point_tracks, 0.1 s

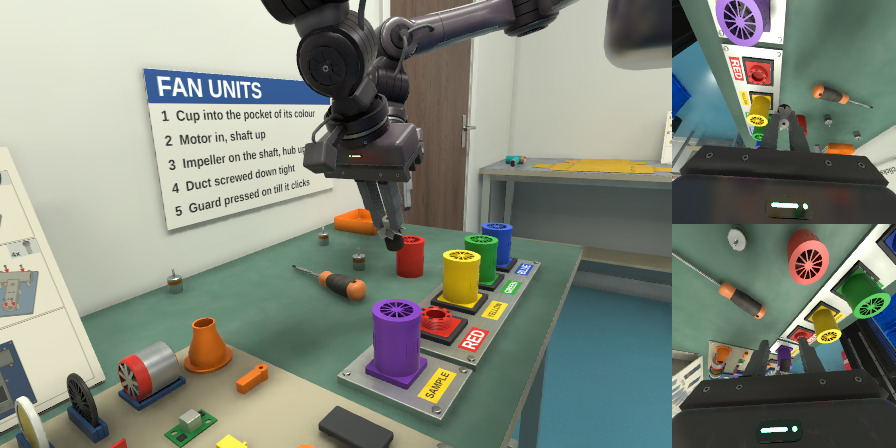R 87 -34 638, 1 97 -25, 100 -2 -6, 42. L 65 -9 509, 31 76 58, -81 -11 58, 14. Base. Camera 281, -4 -97 -25
0: (386.2, 133.6, 0.668)
1: (369.9, 202.0, 0.639)
2: (408.5, 201.1, 0.636)
10: (361.0, 132.8, 0.439)
11: (374.7, 214.7, 0.518)
12: (397.9, 217.4, 0.499)
base: (0.000, 0.000, 0.000)

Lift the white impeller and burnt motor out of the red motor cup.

0: (387.6, 137.6, 0.664)
1: (361.0, 200.8, 0.625)
2: (400.5, 201.7, 0.609)
10: (329.8, 145.9, 0.437)
11: (358.2, 214.4, 0.526)
12: (375.8, 216.5, 0.510)
